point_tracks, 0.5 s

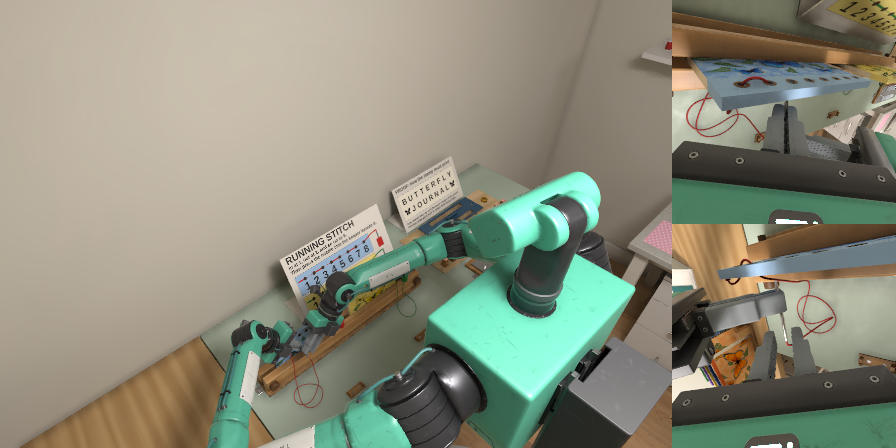R -76 355 1302, -44 87 24, 63 11 77, 18. L -113 354 1326, 51 31 80, 57 -82 -5, 3. Base. Camera 1279, -5 -75 -66
0: (326.4, 313.0, 1.273)
1: (303.8, 348.2, 1.287)
2: (312.7, 346.8, 1.316)
10: (270.3, 340.4, 1.230)
11: (298.3, 341.7, 1.325)
12: (293.9, 348.0, 1.326)
base: (0.000, 0.000, 0.000)

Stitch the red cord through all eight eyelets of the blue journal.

0: (323.7, 317.9, 1.277)
1: (301.4, 352.9, 1.293)
2: (310.4, 351.3, 1.321)
10: (270.0, 340.5, 1.229)
11: (297.9, 342.2, 1.325)
12: (293.9, 347.8, 1.326)
